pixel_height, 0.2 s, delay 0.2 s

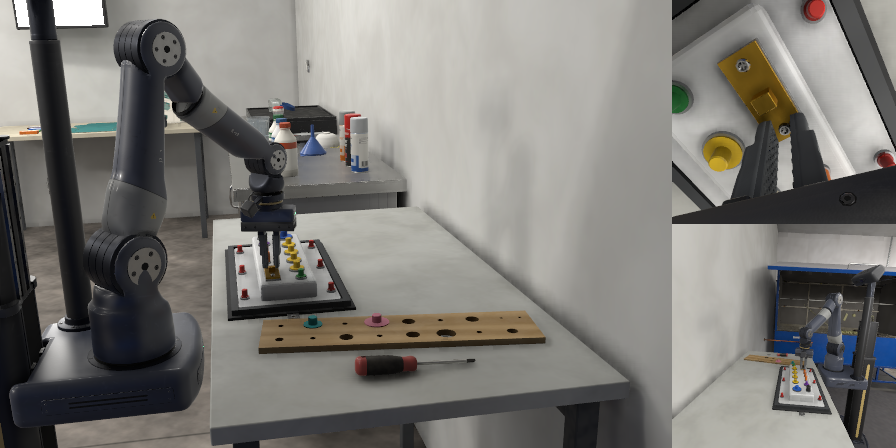R -151 459 1405, 0 100 -1, -100 0 7, 13. Base. Camera 531, -1 26 97, 100 3 0

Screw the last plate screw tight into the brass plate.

R268251095 B500500500
